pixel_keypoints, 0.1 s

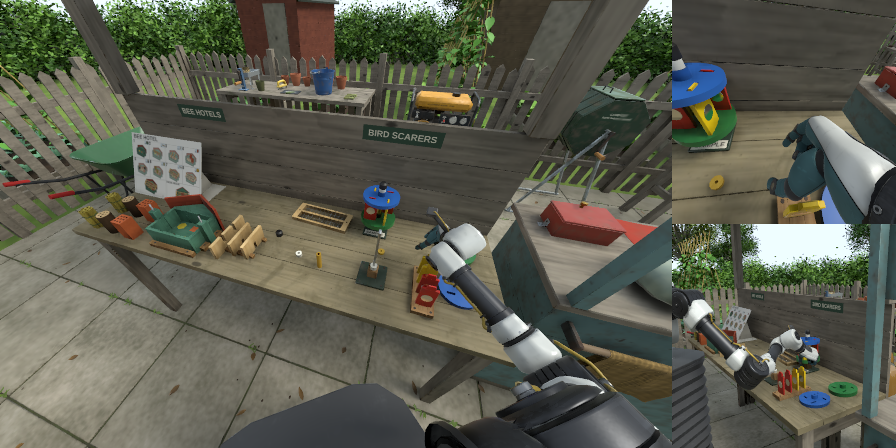R 302 59 773, -38 41 83, 66 -51 56, 34, tips 15 13 125, 15 81 125, 7 43 74, -10 40 66, -22 40 59. Base. Camera 689, 0 -73 -68

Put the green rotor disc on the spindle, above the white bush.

R628503525597528529603518519t500500500i500500500m500500500r500500499l500500500 B500500500
